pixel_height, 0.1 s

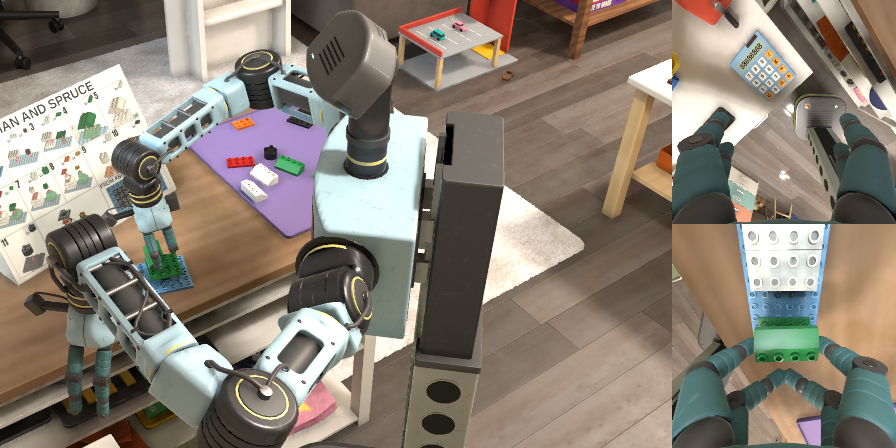R -298 1161 1334, 12 99 5, -36 0 93, 56, tips 18 -34 130, 19 39 131, -19 5 125, -19 -4 125. L -284 945 834, 0 100 0, 14 0 99, 112, tips 19 66 131, 19 -66 131, -19 -66 131, -19 66 131. Base. Camera 1231, 2 63 78, 100 -3 0

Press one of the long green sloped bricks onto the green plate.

R162254060502502499485t501533489i498449479m500475482r500524482 L105368286 B500500500
